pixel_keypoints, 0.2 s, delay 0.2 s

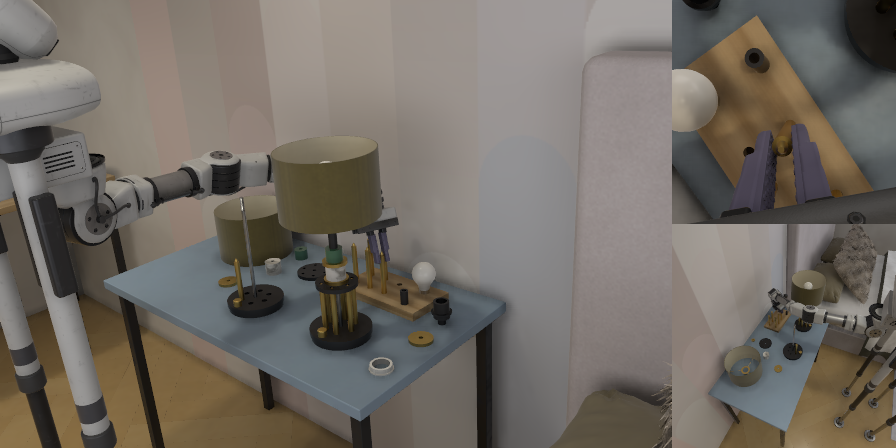R 116 85 1681, 20 98 5, -92 21 -32, 14. Base. Camera 802, -8 -93 -35

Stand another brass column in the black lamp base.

R535474498547542497540545499 B500500500
